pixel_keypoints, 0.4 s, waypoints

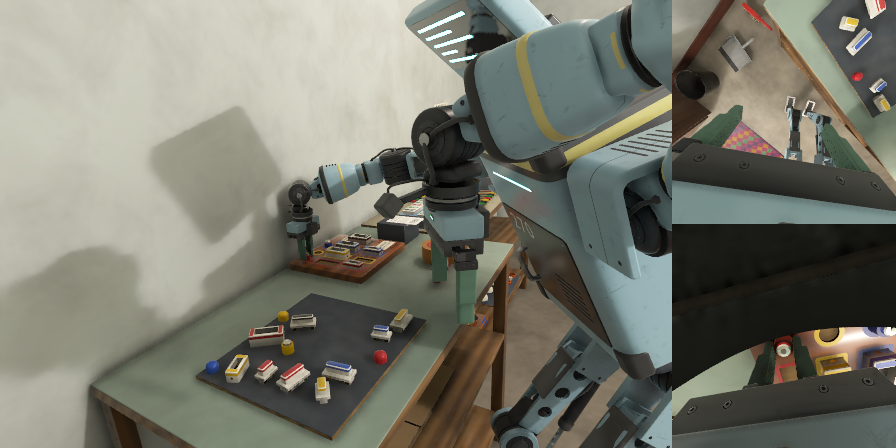R -95 100 1375, 8 95 30, 56 -29 78, 24. L 155 90 572, 8 95 30, -2 -30 95, 110. Base. Camera 539, -9 -95 -30

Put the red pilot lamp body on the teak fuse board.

R465490499464548495475538503 L613472499 B500500500
